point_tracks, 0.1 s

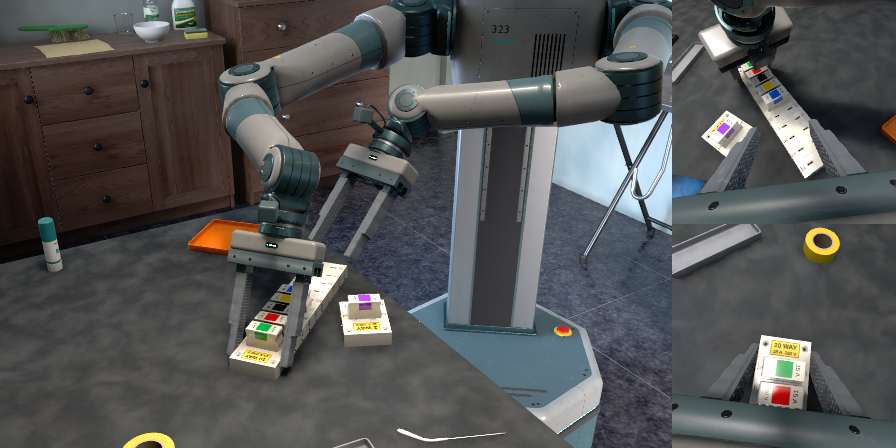R -106 181 993, -16 99 -5, -94 -14 31, 70. L -2 33 1138, -49 86 -14, -70 -30 65, 72. Camera 614, -1 -90 -44
0: (273.5, 267.5, 1.000)
1: (288.7, 358.0, 0.979)
2: (230.9, 345.6, 1.007)
10: (369.8, 180.2, 1.155)
11: (314.2, 234.6, 1.168)
12: (354.0, 252.6, 1.108)

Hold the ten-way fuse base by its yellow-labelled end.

0: (281.7, 254.9, 1.031)
1: (282.1, 342.6, 1.012)
2: (239.2, 325.8, 1.051)
10: (369.8, 180.1, 1.155)
11: (314.3, 234.5, 1.168)
12: (354.1, 252.4, 1.108)
